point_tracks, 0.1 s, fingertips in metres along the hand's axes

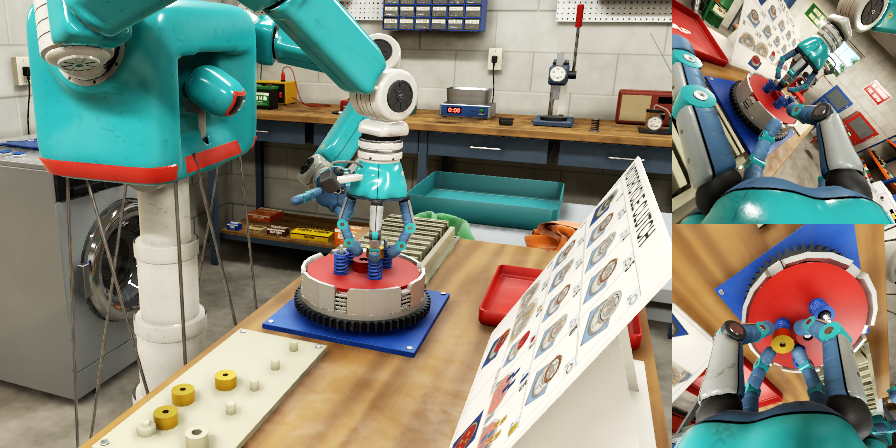R 55 34 898, -3 96 28, 10 -27 96, 33, tips 0 -23 123, 23 0 123, 0 23 123, -23 0 123. L 24 -41 1096, 27 26 -93, 3 -96 -26, 12, tips 0 13 123, 96 0 109, 0 -13 123, -93 0 111. Base. Camera 1242, 2 -96 -28
0: (378.5, 163.1, 0.865)
1: (373.5, 253.3, 0.873)
2: (374.9, 241.7, 0.923)
3 thumb: (0.000, -0.023, 0.123)
4 index: (0.023, 0.000, 0.123)
5 middle: (0.000, 0.023, 0.123)
6 ring: (-0.023, 0.000, 0.123)
10: (330.8, 184.6, 1.207)
11: (349.2, 189.7, 1.092)
12: (348.6, 208.0, 1.100)
13 thumb: (0.000, 0.013, 0.123)
14 index: (0.096, 0.000, 0.109)
15 middle: (0.000, -0.013, 0.123)
16 ring: (-0.093, 0.000, 0.111)
base: (0.000, 0.000, 0.000)

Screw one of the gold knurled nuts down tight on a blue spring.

0: (378.5, 163.4, 0.865)
1: (382.0, 253.5, 0.874)
2: (366.9, 242.2, 0.921)
3 thumb: (0.000, -0.024, 0.123)
4 index: (0.024, 0.000, 0.123)
10: (330.7, 184.6, 1.207)
11: (349.2, 189.7, 1.092)
12: (348.5, 208.0, 1.100)
13 thumb: (0.000, 0.012, 0.123)
16 ring: (-0.096, 0.000, 0.108)
